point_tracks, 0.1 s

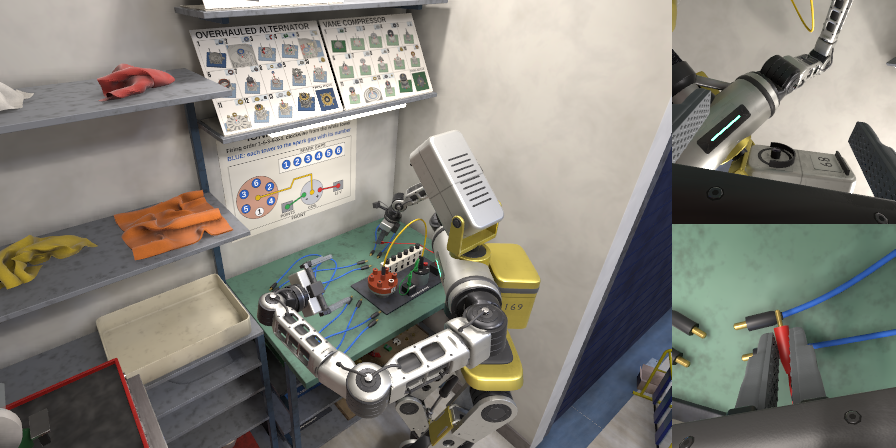R 186 68 1777, -31 74 60, 43 -45 78, 11. L -1 146 1110, 72 -25 65, -39 -92 9, 110. Base. Camera 1043, -1 -86 -52
0: (389.9, 218.0, 1.705)
1: (377.5, 240.8, 1.765)
2: (380.1, 237.3, 1.789)
10: (299.6, 294.6, 1.032)
11: (325.2, 255.7, 1.115)
12: (344.4, 301.3, 1.104)
base: (0.000, 0.000, 0.000)

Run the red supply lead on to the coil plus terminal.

0: (389.5, 212.5, 1.695)
1: (381.0, 237.5, 1.750)
2: (383.0, 235.5, 1.766)
10: (299.5, 294.5, 1.032)
11: (325.2, 255.6, 1.115)
12: (344.4, 301.2, 1.104)
